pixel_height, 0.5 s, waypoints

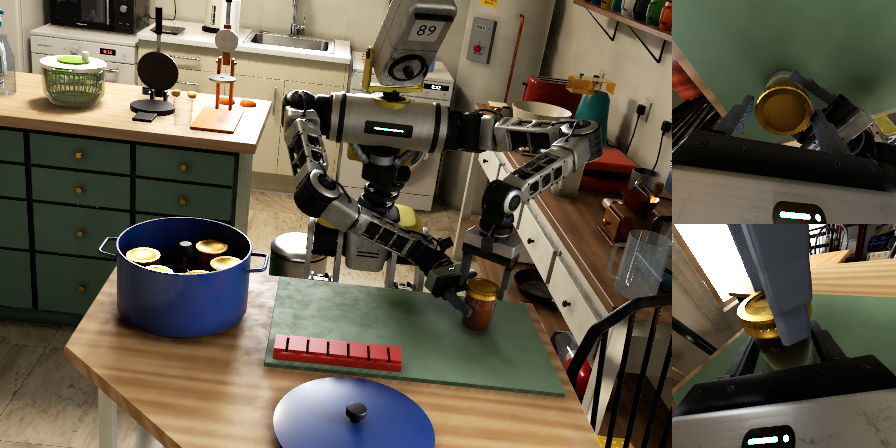R 403 757 1404, 57 21 -80, -81 0 -58, 67. L 402 707 1404, 0 100 0, -82 0 58, 81. Base. Camera 817, 5 39 92, 99 -12 0

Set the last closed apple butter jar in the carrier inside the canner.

R478306060500500500493 L482286110500495500482
